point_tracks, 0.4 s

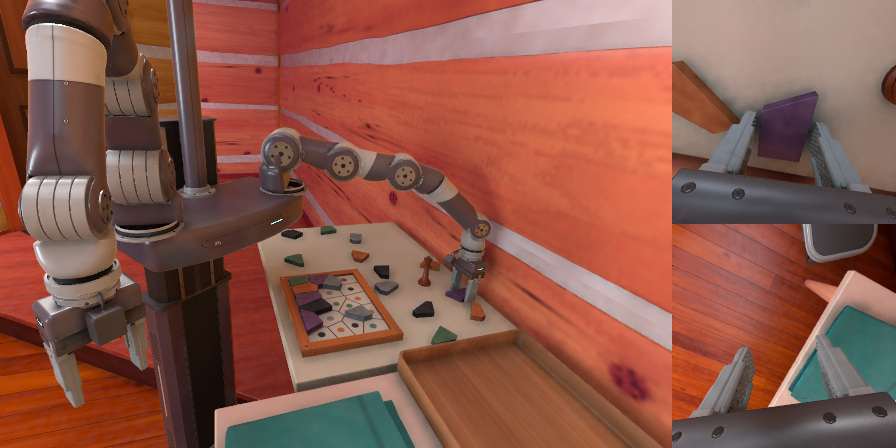R -288 189 455, -6 92 38, 60 -27 75, 65. L 390 210 1114, -6 92 38, -35 -38 86, 57. Base. Camera 614, 5 -92 -38
0: (88.1, 292.2, 0.409)
1: (68.3, 393.9, 0.423)
2: (141.0, 354.3, 0.487)
10: (469.0, 256.5, 1.068)
11: (453.3, 284.4, 1.147)
12: (469.5, 297.8, 1.081)
base: (0.000, 0.000, 0.000)

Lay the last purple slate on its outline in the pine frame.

0: (88.1, 292.3, 0.409)
1: (68.4, 394.0, 0.423)
2: (141.1, 354.3, 0.487)
10: (468.6, 256.3, 1.068)
11: (455.1, 285.9, 1.139)
12: (467.4, 296.0, 1.089)
